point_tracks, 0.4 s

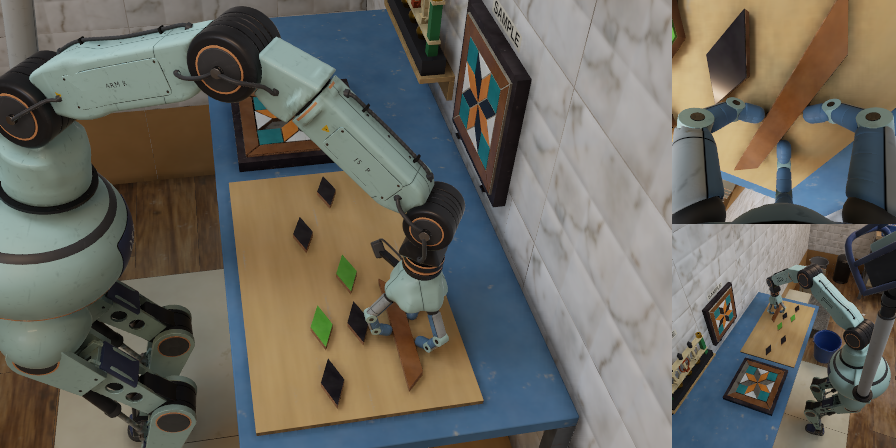R 112 172 1261, -10 73 68, 98 -5 19, 47, tips 0 -32 133, 27 16 133, -27 16 133. Base. Camera 1003, 1 -73 -69
0: (417.3, 279.4, 1.180)
1: (384.6, 332.1, 1.255)
2: (424.9, 328.9, 1.268)
3: (0.000, -0.032, 0.133)
4: (0.027, 0.016, 0.133)
5: (-0.027, 0.016, 0.133)
base: (0.000, 0.000, 0.000)

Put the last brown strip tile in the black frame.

0: (417.3, 279.3, 1.180)
1: (392.0, 331.4, 1.257)
2: (417.7, 329.4, 1.265)
3: (0.000, -0.021, 0.133)
4: (0.016, 0.010, 0.133)
5: (-0.016, 0.010, 0.133)
